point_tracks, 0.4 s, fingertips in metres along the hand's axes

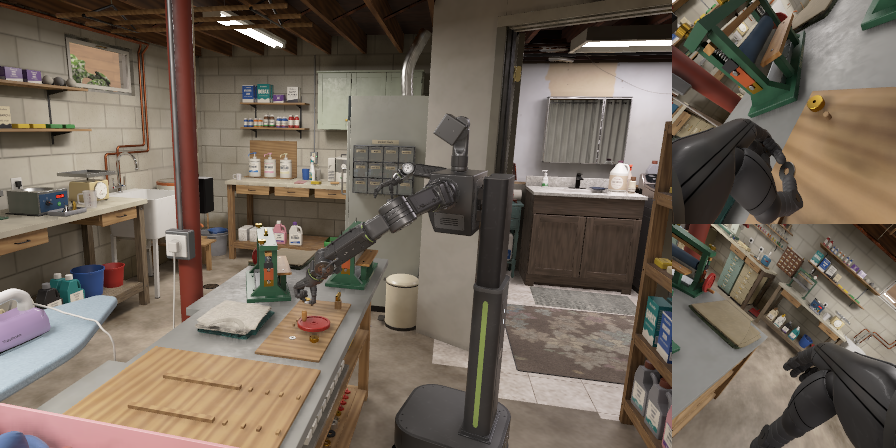R 255 -137 2490, -20 97 15, -97 -22 12, 80, tips 13 -7 104, 17 86 105, 3 85 105, -11 86 102, -23 85 87. L -103 281 1653, -2 98 20, 73 15 -67, 8, tips 15 -24 90, 15 -53 91, 5 -38 54, -9 -35 49, -18 -34 44. Base. Camera 667, 2 -98 -20
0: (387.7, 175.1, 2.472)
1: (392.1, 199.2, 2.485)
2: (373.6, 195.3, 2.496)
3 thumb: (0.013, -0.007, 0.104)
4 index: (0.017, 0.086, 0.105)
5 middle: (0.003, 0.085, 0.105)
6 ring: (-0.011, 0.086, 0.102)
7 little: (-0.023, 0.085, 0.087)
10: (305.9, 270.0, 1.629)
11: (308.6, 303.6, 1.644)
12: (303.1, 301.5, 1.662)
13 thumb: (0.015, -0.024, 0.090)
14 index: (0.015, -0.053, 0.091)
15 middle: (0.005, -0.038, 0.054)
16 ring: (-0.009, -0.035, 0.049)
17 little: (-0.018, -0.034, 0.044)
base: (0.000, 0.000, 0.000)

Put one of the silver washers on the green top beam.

0: (387.8, 175.1, 2.473)
1: (392.2, 199.2, 2.485)
2: (373.7, 195.2, 2.496)
3 thumb: (0.013, -0.008, 0.104)
5 middle: (0.003, 0.086, 0.105)
6 ring: (-0.011, 0.087, 0.102)
10: (307.7, 264.2, 1.641)
11: (309.5, 297.4, 1.658)
12: (305.7, 295.9, 1.672)
13 thumb: (0.015, -0.028, 0.089)
14 index: (0.016, -0.048, 0.090)
16 ring: (-0.009, -0.035, 0.048)
17 little: (-0.017, -0.034, 0.044)
